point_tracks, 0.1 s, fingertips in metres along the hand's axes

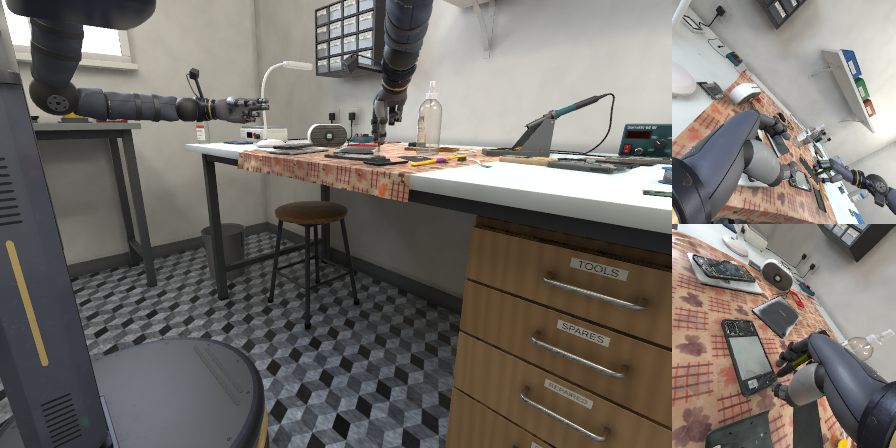R 111 -218 856, -1 89 45, -3 -45 89, 23, tips 15 28 124, 24 65 125, 6 66 125, -10 40 65, -21 39 59. L -229 -357 1012, 85 15 -50, -53 25 -81, 35, tips 15 -22 124, 24 -72 125, 6 -72 125, -10 -40 66, -22 -39 59. Base. Camera 856, 0 -96 -29
0: (382.8, 85.1, 0.803)
1: (380.3, 138.2, 0.837)
2: (378.0, 134.5, 0.875)
3 thumb: (0.015, 0.028, 0.124)
4 index: (0.024, 0.065, 0.125)
5 middle: (0.006, 0.066, 0.125)
6 ring: (-0.010, 0.040, 0.065)
7 little: (-0.021, 0.039, 0.059)
10: (229.9, 104.1, 1.072)
11: (251.2, 102.7, 0.989)
12: (264.3, 103.3, 1.034)
13 thumb: (0.015, -0.022, 0.124)
14 index: (0.024, -0.072, 0.125)
15 middle: (0.006, -0.072, 0.125)
16 ring: (-0.010, -0.040, 0.066)
17 little: (-0.022, -0.039, 0.059)
base: (0.000, 0.000, 0.000)

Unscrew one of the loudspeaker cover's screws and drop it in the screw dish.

0: (380.3, 89.7, 0.805)
1: (377.6, 142.5, 0.839)
2: (378.7, 138.7, 0.876)
3 thumb: (0.015, 0.029, 0.124)
4 index: (0.024, 0.066, 0.125)
6 ring: (-0.010, 0.040, 0.066)
10: (230.4, 104.3, 1.073)
11: (251.8, 103.0, 0.991)
12: (264.8, 103.7, 1.035)
13 thumb: (0.016, -0.022, 0.124)
14 index: (0.024, -0.071, 0.125)
17 little: (-0.021, -0.039, 0.059)
